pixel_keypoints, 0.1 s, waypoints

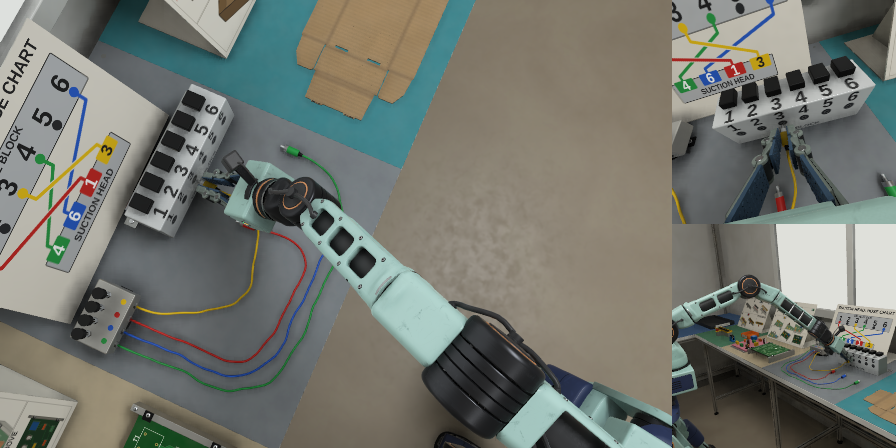R -218 -68 1049, -65 -16 74, 40 -90 16, 12. Camera 1086, -1 -17 -99

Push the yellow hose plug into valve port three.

R412453500373449501378434499
